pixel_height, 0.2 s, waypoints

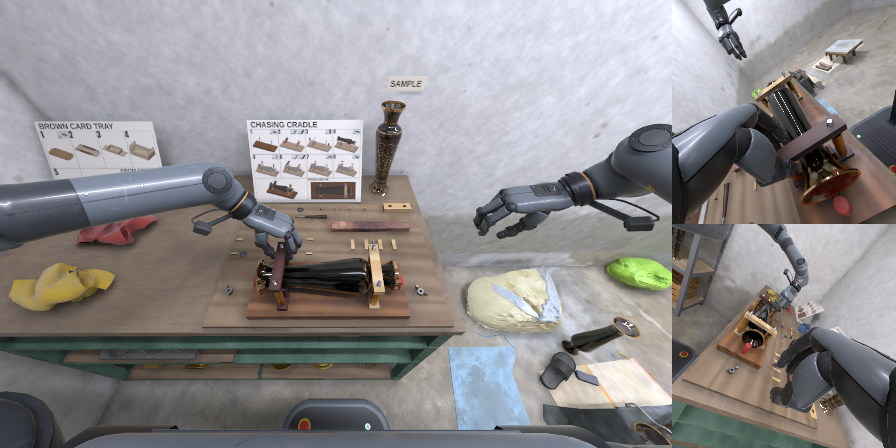R 353 378 332, -23 97 5, -96 -24 17, 30, tips 17 24 123, 26 70 125, 6 70 125, -13 40 66. L -133 452 320, 3 99 -10, -100 3 0, 18, tips 17 -27 123, 25 -62 125, 6 -62 124, -13 -42 57. Base. Head 0 47. Camera 600, 0 73 68, 100 0 0

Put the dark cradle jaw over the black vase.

R492230222500500500501t500500500i500500500m500501499r500500500 L282256135501500501486t503475492i499513496m500512495r500501501 B500500499
